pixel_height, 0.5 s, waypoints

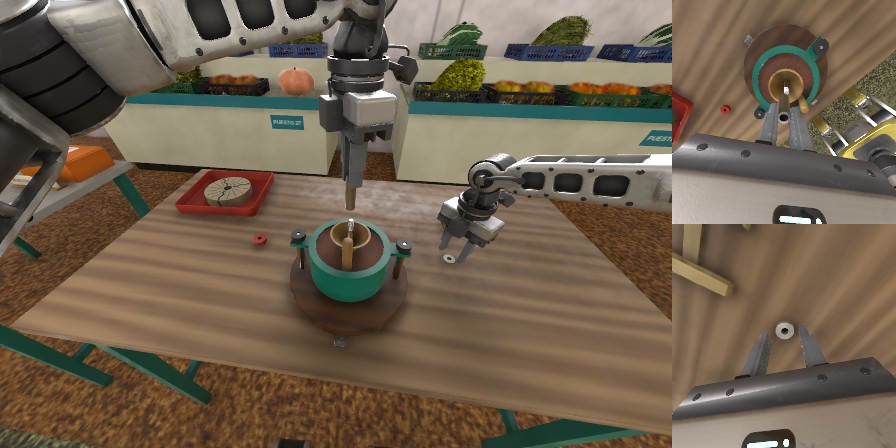R 282 406 364, 0 100 0, 55 0 -84, 39. L 25 175 314, 0 100 0, 36 0 -93, 16. Base. Head 3 41. Camera 440, 0 66 75, 100 0 0

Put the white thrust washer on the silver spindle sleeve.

R452250034 L352194231499497500484 B500500500
